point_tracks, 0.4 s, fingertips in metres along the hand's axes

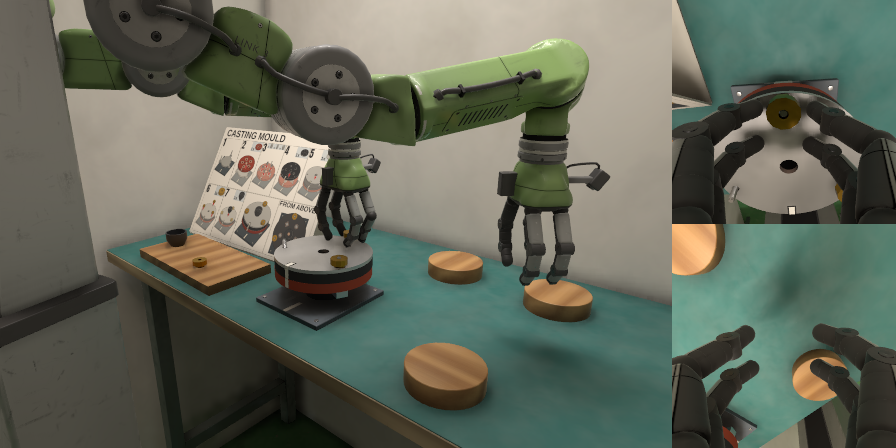R 273 58 678, 2 95 30, 3 30 -95, 49, tips 18 -33 147, 18 33 146, -18 33 147, -18 -32 147. L 17 20 918, 1 95 30, 66 22 -72, 37, tips 19 26 146, 18 -26 147, -18 -26 147, -18 26 146. Base. Camera 406, -2 -95 -30
0: (537.8, 180.9, 0.641)
1: (518.6, 255.2, 0.711)
2: (539.1, 274.2, 0.645)
3 thumb: (0.018, -0.033, 0.147)
4 index: (0.018, 0.033, 0.146)
5 middle: (-0.018, 0.033, 0.147)
6 ring: (-0.018, -0.032, 0.147)
10: (343.6, 171.3, 0.881)
11: (354.3, 236.8, 0.897)
12: (334.2, 229.8, 0.938)
13 thumb: (0.019, 0.026, 0.146)
14 index: (0.018, -0.026, 0.147)
15 middle: (-0.018, -0.026, 0.147)
16 ring: (-0.018, 0.026, 0.146)
base: (0.000, 0.000, 0.000)

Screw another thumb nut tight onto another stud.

0: (537.8, 180.9, 0.642)
1: (518.6, 255.2, 0.711)
2: (539.1, 274.2, 0.645)
6 ring: (-0.018, -0.033, 0.147)
10: (346.8, 171.7, 0.878)
11: (361.1, 235.6, 0.903)
12: (333.5, 232.2, 0.925)
13 thumb: (0.019, 0.027, 0.146)
14 index: (0.018, -0.027, 0.147)
